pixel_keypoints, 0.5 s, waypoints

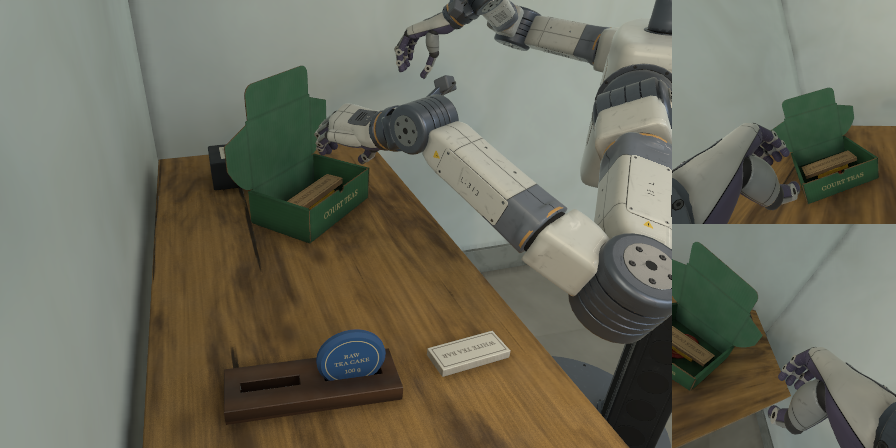R 181 -362 1241, -15 81 57, -86 -39 33, 38, tips 15 20 125, 21 73 126, 4 74 125, -12 74 122, -28 75 109. L 25 -132 925, -11 39 91, 79 59 -16, 38, tips 15 -20 125, 21 -73 125, 4 -74 125, -13 -74 121, -27 -76 109. Base. Camera 607, 0 -86 -51

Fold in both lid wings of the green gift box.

R588189500587273500565263500t500500500i500500500m500500500r500500500l500501500 L524325501525399501501373500t500500500i500500500m500500500r500500500l500500500 B589407607
